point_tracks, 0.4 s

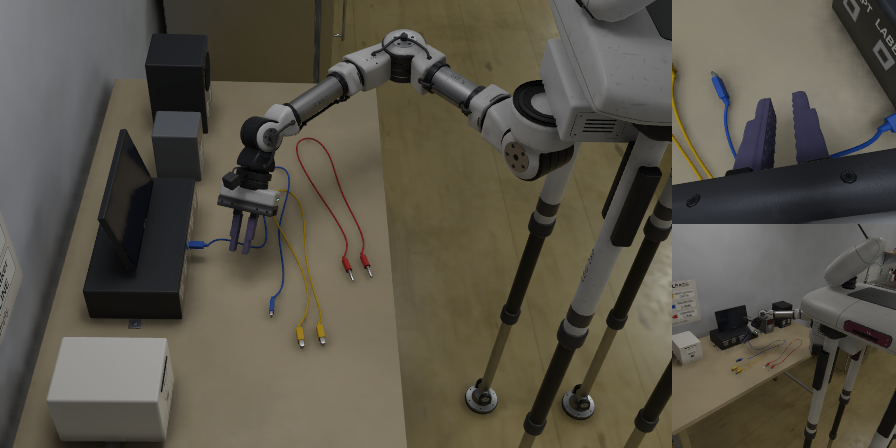R -189 44 1632, -20 97 13, -96 -22 15, 16. Base. Camera 1304, 4 -70 -72
0: (250.5, 185.9, 1.616)
1: (247.6, 247.3, 1.630)
2: (230.5, 243.3, 1.635)
base: (0.000, 0.000, 0.000)

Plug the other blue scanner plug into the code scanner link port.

0: (261.9, 203.8, 1.619)
1: (268.0, 264.6, 1.635)
2: (250.0, 263.7, 1.634)
